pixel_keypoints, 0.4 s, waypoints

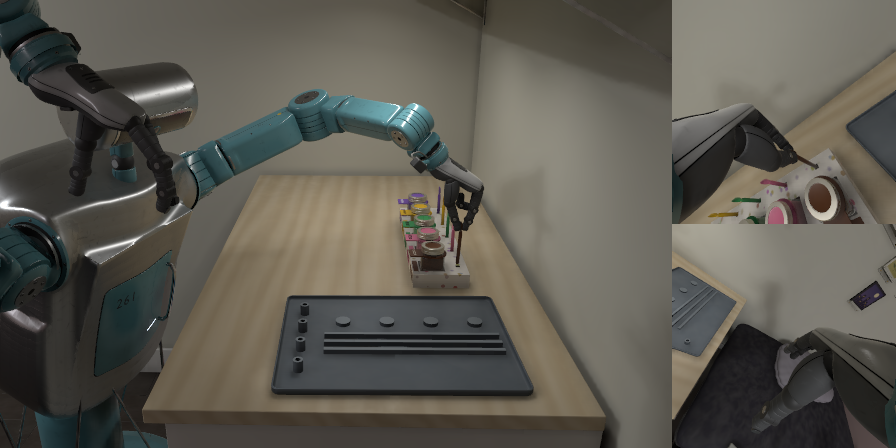R -232 -36 674, 0 93 36, 94 12 -32, 96, tips 15 -12 123, 21 106 124, 4 106 125. L 250 0 1240, 1 93 36, -100 4 -7, 0, tips 16 -40 125, 16 -54 126, 7 -45 63. Base. Camera 566, 0 -93 -36

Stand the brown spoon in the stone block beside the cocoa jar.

L624427504618513505627512505t502489497i502513495m500501501 B500500500
